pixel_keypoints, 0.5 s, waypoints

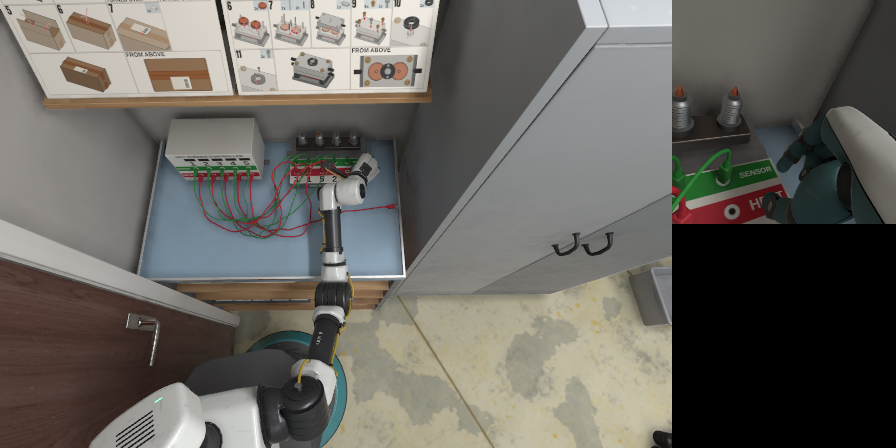R 76 -196 1245, -11 -7 99, 63 -78 2, 11, tips 15 28 124, 15 65 125, 7 43 70, -10 41 64, -22 40 58. Base. Camera 2094, -1 -34 -94

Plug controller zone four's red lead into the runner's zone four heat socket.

R533422486538441483541432483t500500500i500500500m499500503r500499502l501500501 B500500500
